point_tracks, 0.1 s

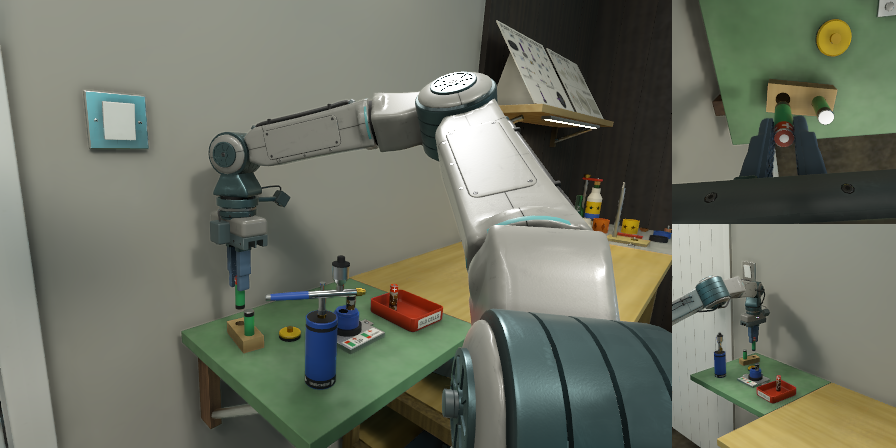R -172 102 685, -3 98 21, 70 17 -70, 16. Base. Camera 1174, 3 -98 -21
0: (236.9, 214.1, 0.660)
1: (233.0, 277.6, 0.697)
2: (243.6, 283.1, 0.672)
base: (0.000, 0.000, 0.000)

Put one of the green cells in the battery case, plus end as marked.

0: (251.2, 197.2, 0.656)
1: (247.2, 262.3, 0.691)
2: (257.1, 266.7, 0.669)
